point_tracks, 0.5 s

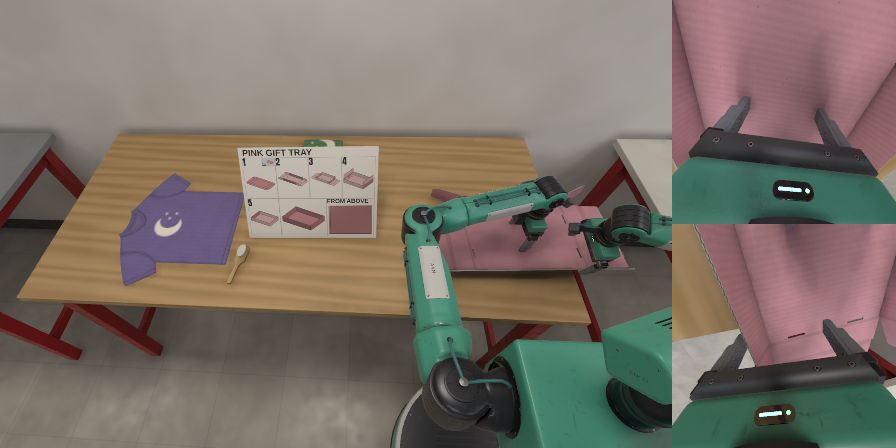R 714 82 1034, 5 41 91, 0 -91 41, 110. L 585 35 1129, 3 58 81, -1 82 -58, 96. Base. Camera 1777, -4 -58 -81
0: (604.9, 235.7, 0.924)
1: (584.6, 272.5, 1.007)
2: (572.0, 230.7, 1.060)
10: (533.3, 211.1, 1.032)
11: (522.8, 249.3, 1.096)
12: (512.3, 219.1, 1.163)
base: (0.000, 0.000, 0.000)

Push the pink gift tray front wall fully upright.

0: (596.5, 219.0, 0.955)
1: (579.6, 258.6, 1.028)
2: (565.5, 219.8, 1.091)
10: (531.4, 213.8, 1.044)
11: (521.5, 251.4, 1.109)
12: (510.5, 221.5, 1.176)
